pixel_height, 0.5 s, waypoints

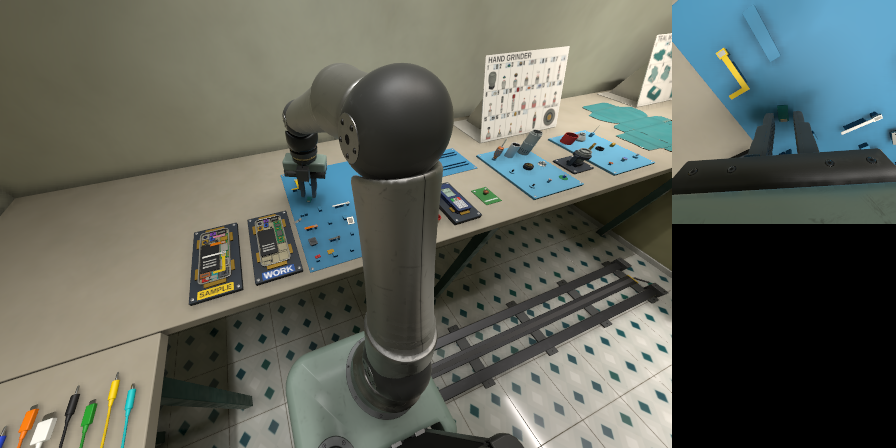R -82 455 510, 0 100 0, 100 0 -9, 22. Camera 485, 0 76 65, 100 0 0

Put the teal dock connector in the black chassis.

R308196014500501500500
